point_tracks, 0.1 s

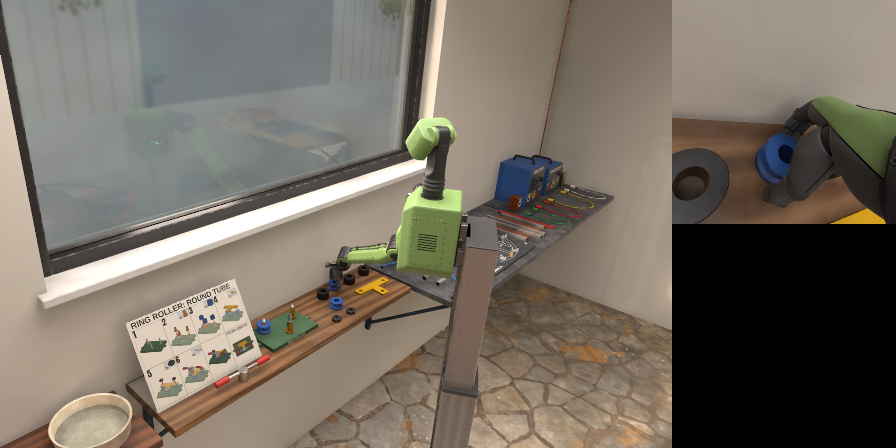R -3 273 2433, -5 92 40, -22 -40 89, 68, tips 15 5 124, 24 88 125, 7 88 125, -10 40 66. Base. Camera 1243, 5 -92 -40
0: (335.5, 259.7, 2.385)
1: (336.4, 288.0, 2.394)
2: (332.2, 278.4, 2.472)
3: (0.015, 0.005, 0.124)
4: (0.024, 0.088, 0.125)
5: (0.007, 0.088, 0.125)
6: (-0.010, 0.040, 0.066)
base: (0.000, 0.000, 0.000)

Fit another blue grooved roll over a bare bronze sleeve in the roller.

0: (335.6, 259.6, 2.385)
1: (336.2, 287.3, 2.398)
2: (332.5, 278.9, 2.467)
3: (0.015, 0.014, 0.124)
4: (0.023, 0.079, 0.125)
5: (0.007, 0.080, 0.125)
